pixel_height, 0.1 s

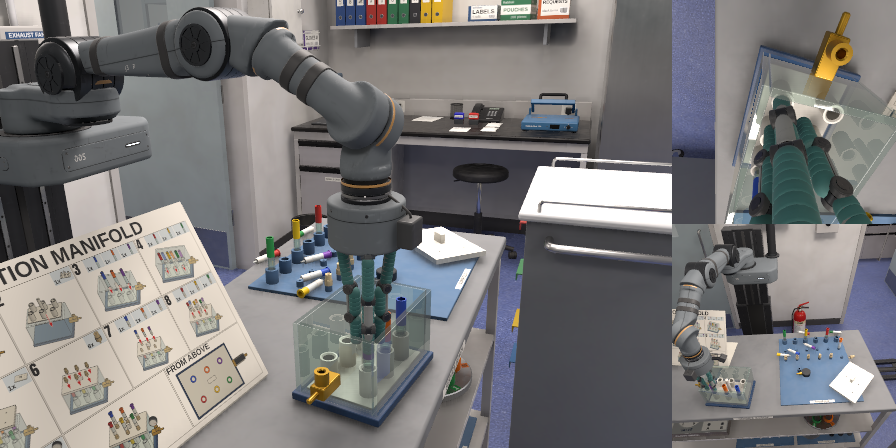R 33 399 711, 0 100 1, -87 1 -49, 21. Base. Camera 509, -1 31 95, 100 3 0

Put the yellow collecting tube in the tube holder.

R366320133 B500500500
